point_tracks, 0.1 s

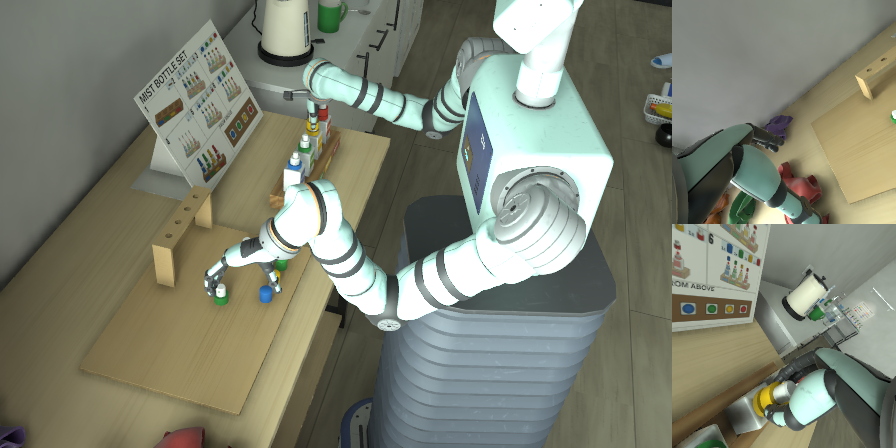R -57 -257 1785, -9 75 65, -1 -66 75, 23, tips 12 20 104, 20 55 105, 5 56 105. L -142 99 1119, -7 75 66, 100 4 6, 81, tips 13 10 103, 18 -89 104, 3 -89 105. Base. Camera 1926, 7 -75 -66
0: (315.3, 77.1, 1.706)
1: (311.8, 124.5, 1.769)
2: (312.1, 115.1, 1.801)
3: (0.012, 0.020, 0.104)
4: (0.020, 0.055, 0.105)
5: (0.005, 0.056, 0.105)
10: (243.2, 229.1, 1.041)
11: (276.4, 287.4, 1.123)
12: (211.6, 285.3, 1.116)
13: (0.013, 0.010, 0.103)
14: (0.018, -0.089, 0.104)
15: (0.003, -0.089, 0.105)
base: (0.000, 0.000, 0.000)

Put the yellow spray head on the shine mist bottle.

0: (314.1, 77.5, 1.706)
1: (308.5, 122.6, 1.776)
2: (313.7, 117.3, 1.795)
3: (0.016, 0.036, 0.100)
4: (0.019, 0.048, 0.103)
5: (0.005, 0.048, 0.103)
10: (242.9, 229.4, 1.040)
11: (276.2, 287.6, 1.123)
12: (211.4, 285.4, 1.116)
